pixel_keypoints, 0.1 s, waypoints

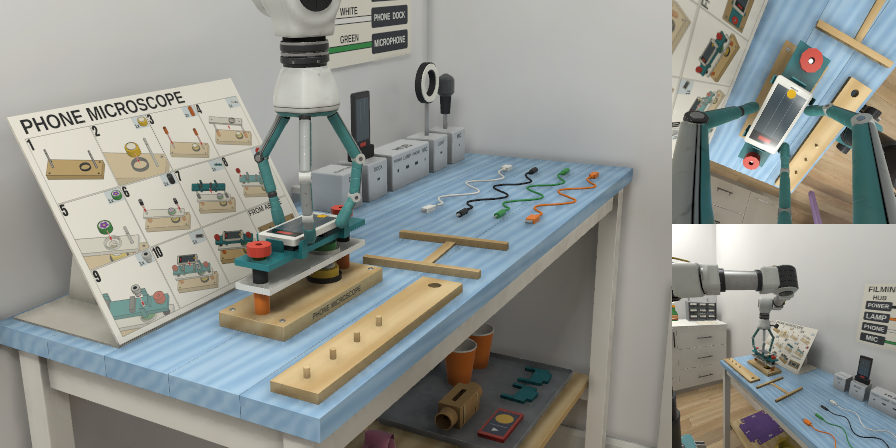R -32 0 1087, 3 96 28, 84 13 -52, 76, tips 0 -49 199, 34 22 199, -36 23 198. Base. Camera 412, -3 -96 -28

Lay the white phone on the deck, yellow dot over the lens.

R471361502442491502509506499t500502500i511503501m497501500 B500500500
